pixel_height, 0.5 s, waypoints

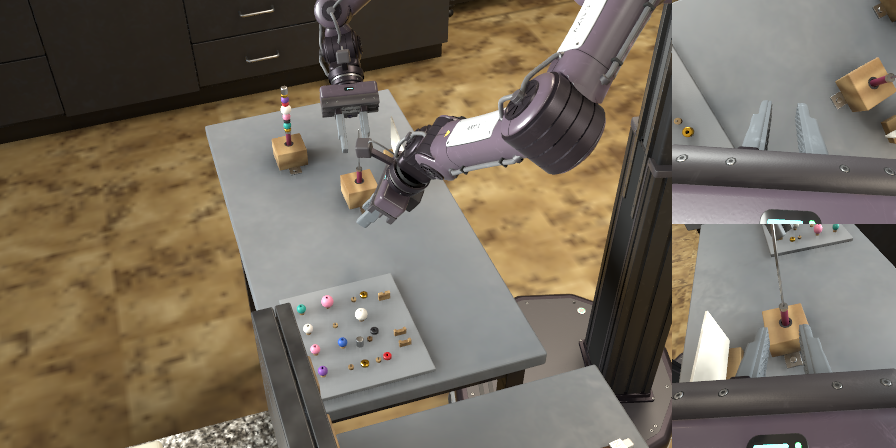R -16 981 1306, 9 50 -86, -99 0 -11, 30. L 2 975 1099, -49 83 28, 33 -13 94, 24. Base. Camera 1067, -4 67 74, 100 5 0

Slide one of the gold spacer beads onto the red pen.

R354144086 L362260081486458450500 B500500500
